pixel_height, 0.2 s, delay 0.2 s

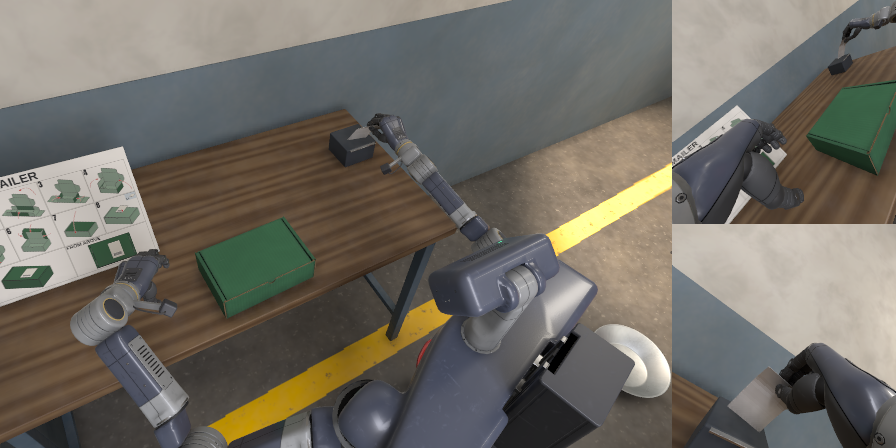R 199 911 1208, -46 50 73, -27 -86 42, 0, tips 16 44 122, 20 53 125, 3 51 125, -12 45 119, -27 50 109. L -304 896 576, 8 93 35, 2 34 -94, 70, tips 15 -4 124, 21 -89 125, 4 -89 125, -13 -90 122, -28 -92 108. Base. Camera 1085, 7 75 65, 100 -9 0

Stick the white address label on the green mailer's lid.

R373118208500500500501t503528485i499478489m501489494l500501500 L159282189500500500501t500500500i500500500m500500500r500500500l500500500 B500500500
